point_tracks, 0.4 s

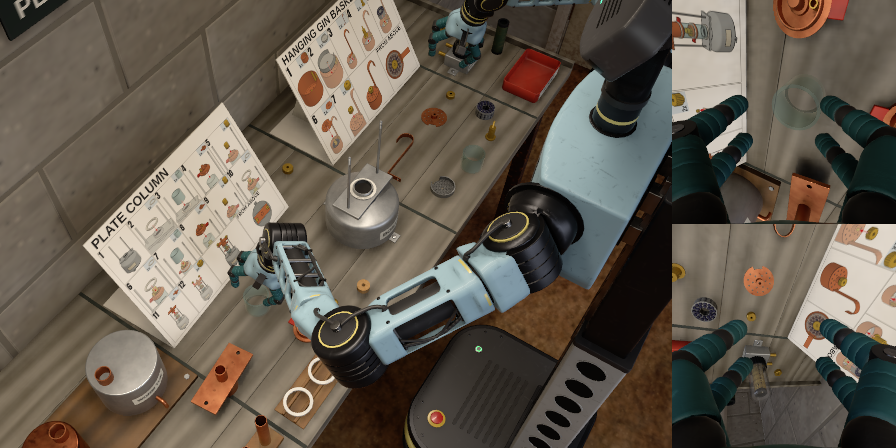R 257 -391 1638, -21 34 92, -94 -33 -10, 58, tips 19 -37 131, 19 37 131, -19 37 131, -19 -37 131. L -162 123 1469, -32 42 85, 85 52 7, 57, tips 19 37 130, 19 -37 131, -19 -36 131, -19 37 131. Base. Camera 1358, 0 -58 -82
0: (469.1, 18.4, 1.528)
1: (464.6, 56.1, 1.642)
2: (432.9, 43.8, 1.635)
3: (0.019, -0.037, 0.131)
4: (0.019, 0.037, 0.131)
5: (-0.019, 0.037, 0.131)
6: (-0.019, -0.037, 0.131)
10: (269.5, 261.6, 1.367)
11: (271.3, 293.6, 1.471)
12: (238.6, 274.2, 1.466)
13: (0.019, 0.037, 0.130)
14: (0.019, -0.037, 0.131)
15: (-0.019, -0.036, 0.131)
16: (-0.019, 0.037, 0.131)
base: (0.000, 0.000, 0.000)

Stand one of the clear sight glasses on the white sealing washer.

0: (469.1, 18.4, 1.528)
1: (464.6, 56.2, 1.642)
2: (432.8, 43.8, 1.635)
10: (269.2, 263.1, 1.369)
11: (270.7, 294.8, 1.474)
12: (238.0, 275.4, 1.468)
15: (-0.019, -0.037, 0.131)
